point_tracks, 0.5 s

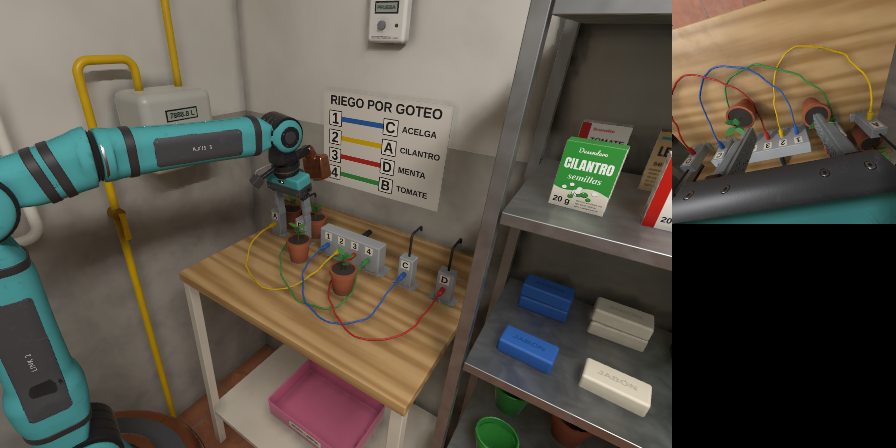R -111 -28 983, 8 81 58, -81 -28 52, 80. Camera 654, 2 -89 -46
0: (285.9, 171.8, 0.914)
1: (307.6, 217.5, 0.958)
2: (279.4, 207.3, 1.009)

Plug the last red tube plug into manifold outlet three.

done
